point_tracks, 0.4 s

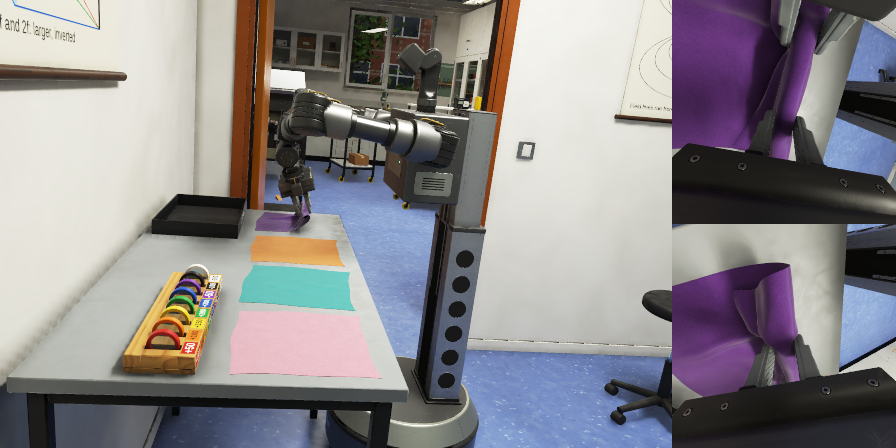R -112 -68 1876, 24 97 3, 97 -24 -1, 26. L -106 -43 1781, 22 85 47, 97 -24 -1, 26. Base. Camera 464, 9 -97 -25
0: (294.5, 170.1, 1.873)
1: (296.6, 205.2, 1.876)
2: (309.4, 201.9, 1.876)
10: (293.6, 177.5, 1.724)
11: (309.5, 208.2, 1.780)
12: (296.2, 211.6, 1.781)
base: (0.000, 0.000, 0.000)

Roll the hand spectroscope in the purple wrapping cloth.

0: (287.8, 171.1, 1.872)
1: (297.3, 204.9, 1.876)
2: (308.2, 199.6, 1.873)
10: (286.7, 178.7, 1.724)
11: (308.5, 206.0, 1.778)
12: (297.4, 211.3, 1.780)
